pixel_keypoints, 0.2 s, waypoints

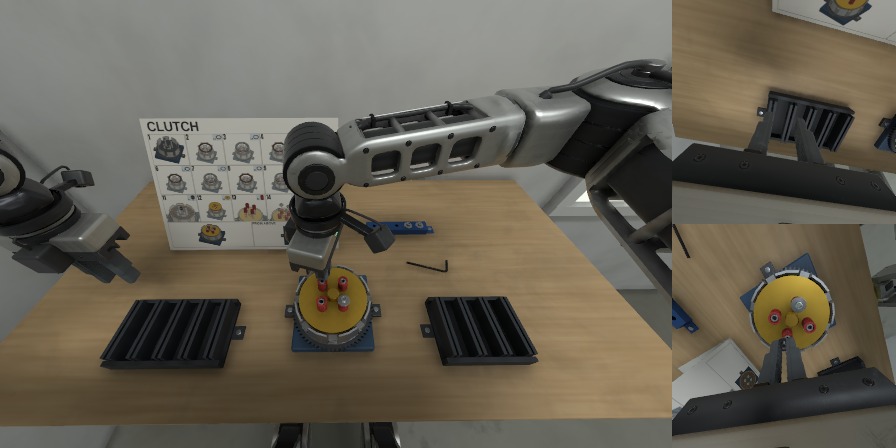R -21 77 383, 1 68 74, -28 71 -65, 8. L -360 83 370, 0 68 73, 100 0 0, 30. Base. Head 0 47. Camera 1309, 0 -68 -73

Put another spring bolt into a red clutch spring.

R480498496486562490483576504 L216500500 B500500500
